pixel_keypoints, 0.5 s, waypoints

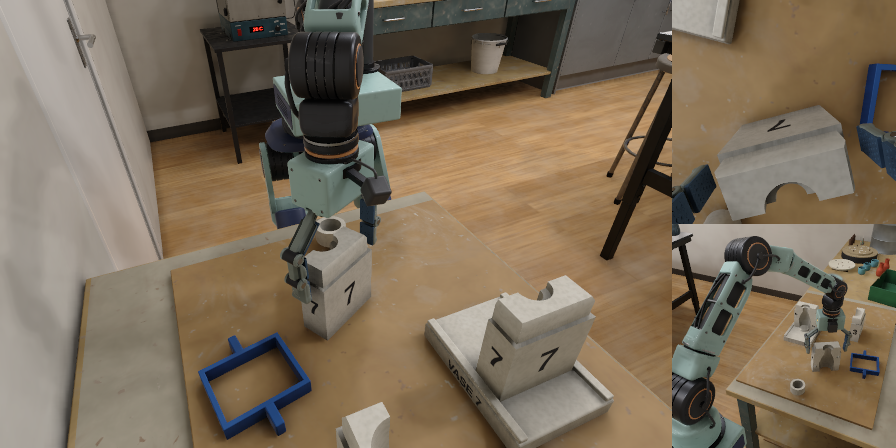R 3 62 609, 4 81 58, -62 48 -62, 138. Base. Camera 1308, -4 -81 -58

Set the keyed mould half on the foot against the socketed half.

R498465514532529510464617511
